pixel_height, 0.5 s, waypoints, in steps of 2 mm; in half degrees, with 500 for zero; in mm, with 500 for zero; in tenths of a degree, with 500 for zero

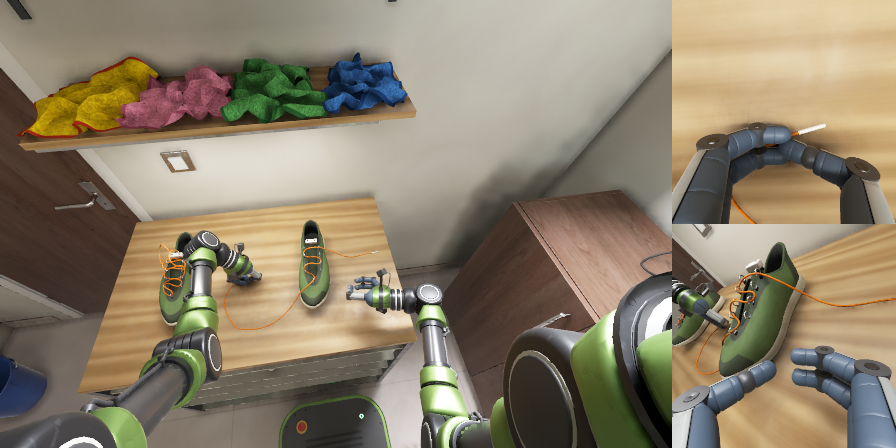R 52 833 379, -67 50 55, 74 42 53, 13, tips 0 -16 130, 12 15 131, -12 14 131. L -311 907 426, 0 100 1, 100 0 -3, 0, tips 0 4 126, 12 -3 129, -12 -2 129. Base. Camera 1785, 0 80 60, 100 0 0

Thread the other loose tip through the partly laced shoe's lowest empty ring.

R351284476500500500501t500499501i500500500m500500500 L245279446500500500500t500493495i500507496m500505496 B500500500
